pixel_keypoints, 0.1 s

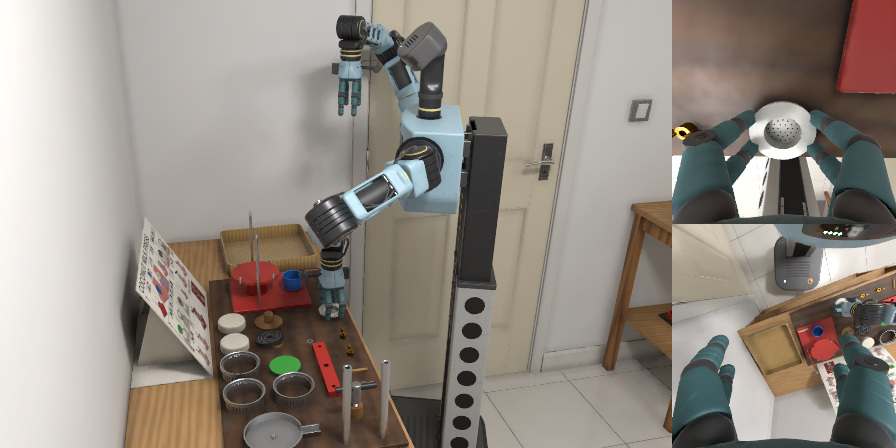R 40 -344 1856, -1 92 40, -13 40 -91, 112, tips 19 -66 131, 19 66 131, -19 66 131, -19 -66 131. L -13 237 1786, -1 92 40, -23 -39 89, 52, tips 19 33 131, 19 -36 131, -19 -35 131, -19 33 131. Base. Camera 967, 1 -92 -40

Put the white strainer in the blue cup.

R513261500 L492551499489600495493616503t500490498i500517497m500517497r500483496
